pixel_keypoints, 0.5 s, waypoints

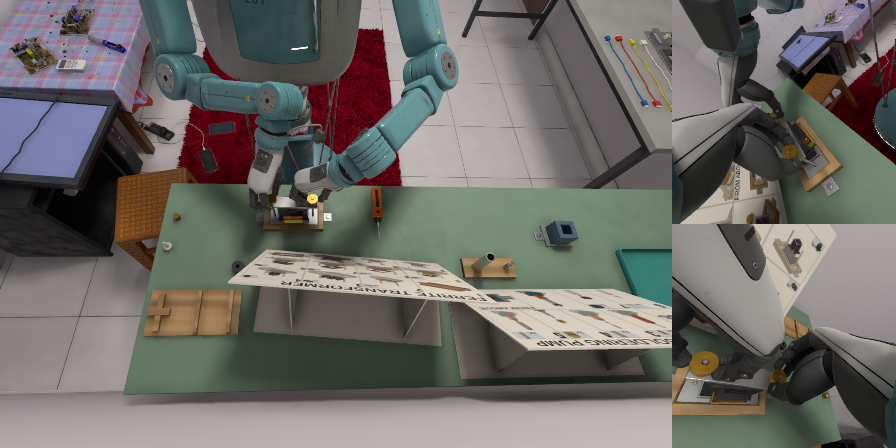R -150 -60 744, -5 42 91, -45 80 -40, 19, tips 15 29 124, 24 63 125, 6 63 124. L -54 -59 749, -6 42 90, 100 2 6, 20, tips 17 -28 124, 24 -63 125, 7 -63 126. Base. Camera 1558, 6 -42 -90

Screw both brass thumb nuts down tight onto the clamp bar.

R425410483437443489431470482t500496499i500504500m500505500 L475411484486453491465460483t500504500i500495500m500493500 B500500500
